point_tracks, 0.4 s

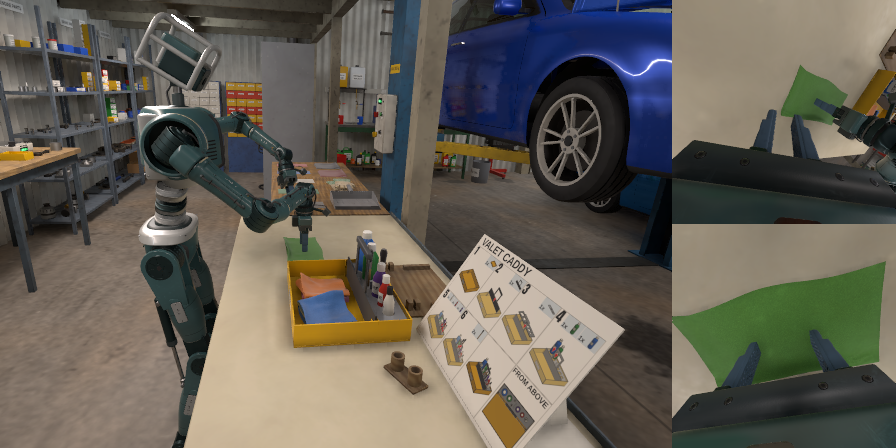R -122 78 1541, -4 95 31, 18 31 -93, 70. L -185 -95 1714, 19 97 -15, 36 -21 -91, 22. Base. Camera 588, 4 -95 -31
0: (303.2, 213.4, 1.504)
1: (301.5, 239.6, 1.583)
2: (304.0, 248.0, 1.499)
10: (286.2, 173.4, 1.732)
11: (292.4, 199.2, 1.695)
12: (289.8, 201.8, 1.733)
base: (0.000, 0.000, 0.000)

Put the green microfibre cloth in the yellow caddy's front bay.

0: (303.1, 215.9, 1.507)
1: (301.5, 241.9, 1.586)
2: (304.0, 250.4, 1.502)
